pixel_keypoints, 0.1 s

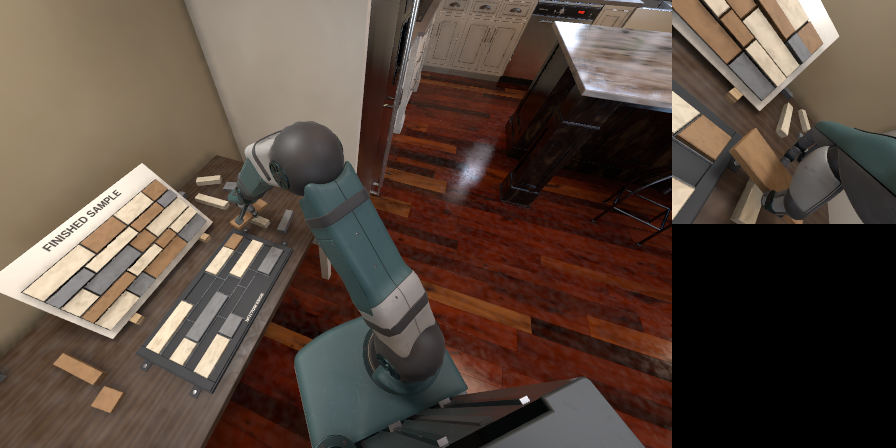R -299 -43 863, 10 45 89, -84 -44 32, 22, tips 15 21 124, 15 72 125, 7 44 63. Base. Camera 1573, 0 -60 -80

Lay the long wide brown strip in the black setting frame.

R396471456415502463409497457t501518496i502482496m500500500 B500500500
